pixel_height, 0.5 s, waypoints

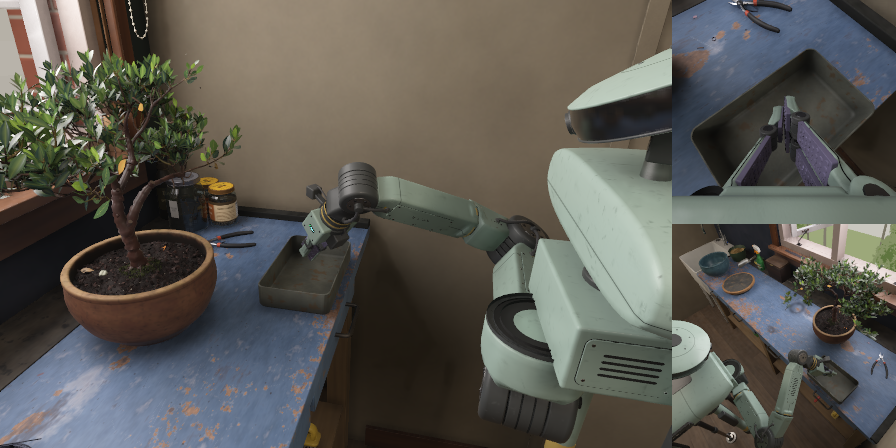R -56 453 848, -39 76 51, 79 -1 61, 0. Camera 535, 0 42 91, 100 -1 0

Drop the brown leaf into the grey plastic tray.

R307258058500500500500
